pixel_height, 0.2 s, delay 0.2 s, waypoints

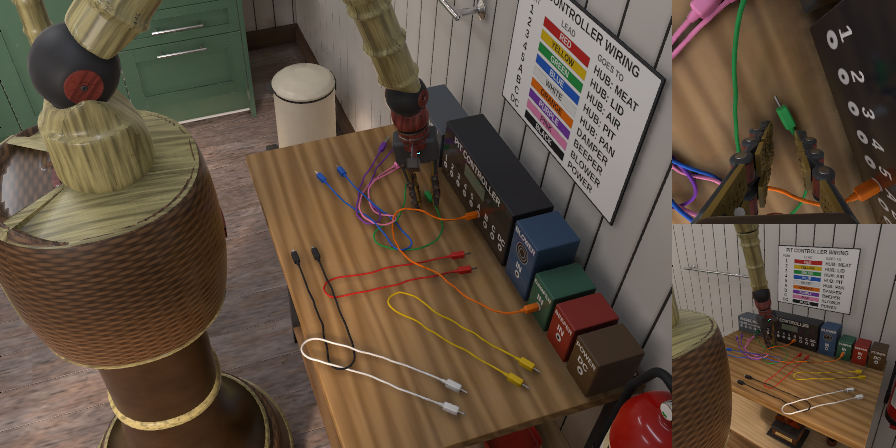R 174 1061 1127, 20 98 -2, 98 -20 -8, 25. Base. Camera 1088, -2 71 70, 100 3 0

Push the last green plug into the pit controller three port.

R426195032500501500499 B500500500
